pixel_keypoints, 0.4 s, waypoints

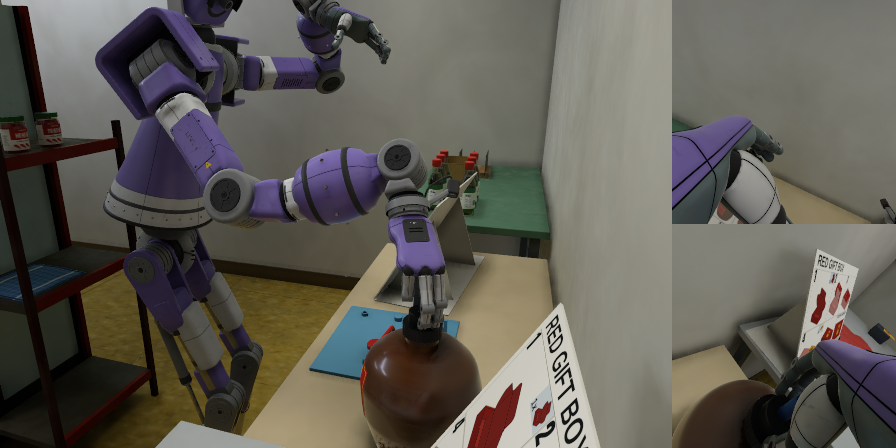R 128 128 733, 1 95 30, 7 30 -95, 42, tips 14 18 125, 24 75 125, 6 75 125, -10 42 56. L 56 -395 1123, 8 83 -55, -98 -4 -20, 96, tips 15 12 123, 21 -106 124, 4 -106 125, -13 -107 122. Base. Camera 572, -1 -95 -30

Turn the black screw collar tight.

R590512500565619484607636517t500498500i500502500m500502500r500498508 L518189500499232500548241500
